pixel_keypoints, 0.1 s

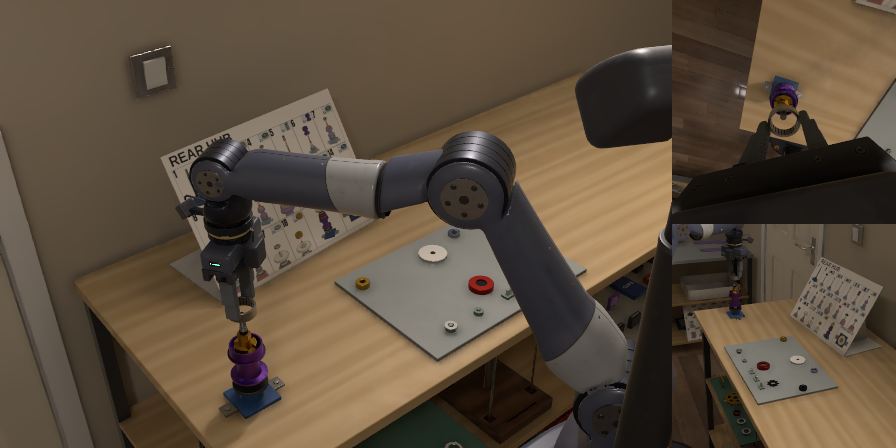R -144 115 1193, 5 84 54, 31 -53 79, 44. Base. Camera 938, -4 -84 -54

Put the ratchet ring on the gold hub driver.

R393540516398653518412620511 B500500500
